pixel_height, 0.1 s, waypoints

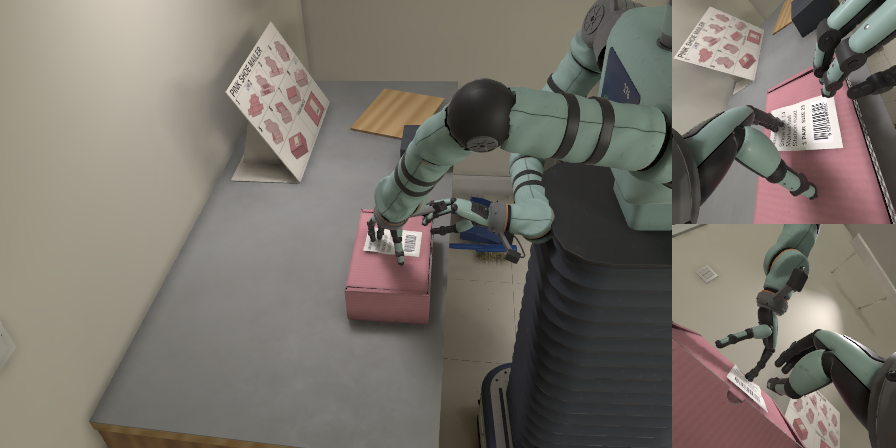R 125 806 931, -84 52 13, -52 -85 7, 17, tips 12 25 104, 17 54 106, 3 54 105. L 35 835 904, 4 99 -12, 42 -12 -90, 81, tips 13 10 103, 18 -89 104, 3 -91 105. Base. Camera 937, -5 64 76, 100 8 0

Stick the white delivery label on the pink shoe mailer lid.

R426211142503483477550t500472500i500528500m500527500 L389251092496500496499t500500500i500500500m500497502 B500501500
